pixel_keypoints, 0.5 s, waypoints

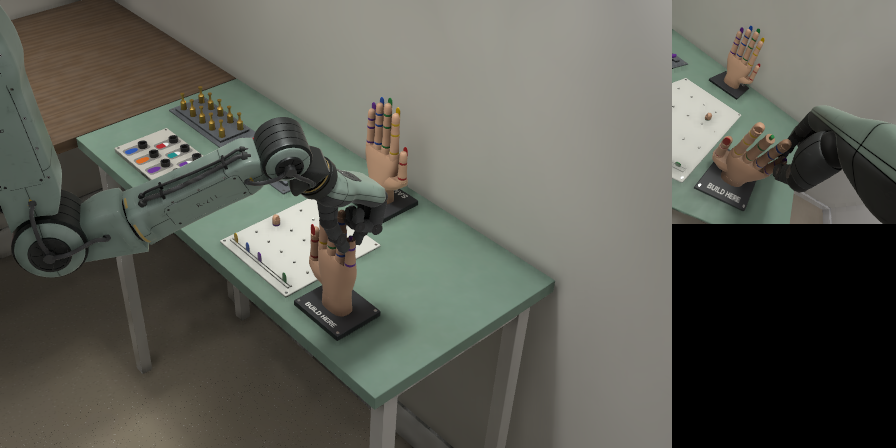R 23 26 1442, 4 80 59, 81 -37 45, 1, tips 19 43 148, 22 71 149, 9 54 76, -13 51 68. Base. Camera 1066, 0 -80 -60

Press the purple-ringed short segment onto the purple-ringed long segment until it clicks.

R512444508509538508517532506t503523491i503478491m500500500r500500500 B500500500
